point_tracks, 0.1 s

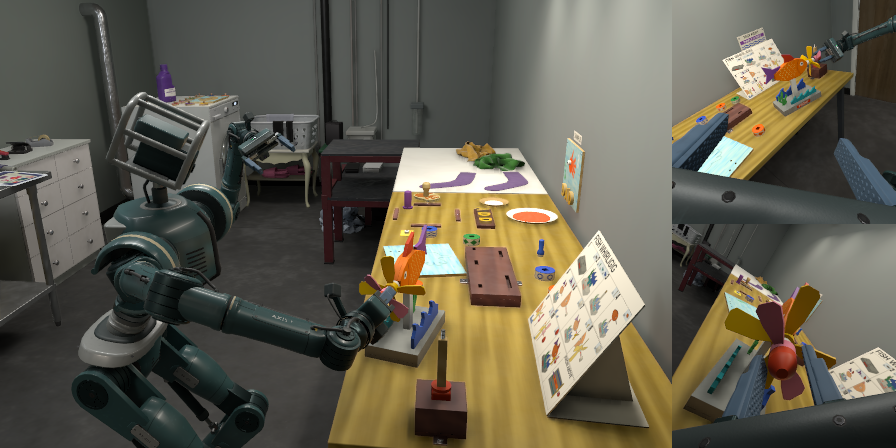R 94 153 1202, 42 -30 86, 59 -63 -51, 37. L -179 -193 1744, 61 48 -63, -76 58 -29, 110. Base. Camera 709, -3 -95 -32
0: (358.4, 324.6, 1.099)
1: (372.6, 306.2, 1.216)
2: (390.2, 290.3, 1.187)
10: (253.3, 141.5, 1.820)
11: (256.9, 169.8, 1.725)
12: (291.7, 145.7, 1.763)
base: (0.000, 0.000, 0.000)

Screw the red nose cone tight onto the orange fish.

0: (358.5, 324.8, 1.099)
1: (372.7, 306.3, 1.216)
2: (390.0, 290.1, 1.187)
10: (253.3, 141.5, 1.820)
11: (256.9, 169.8, 1.725)
12: (291.8, 145.7, 1.763)
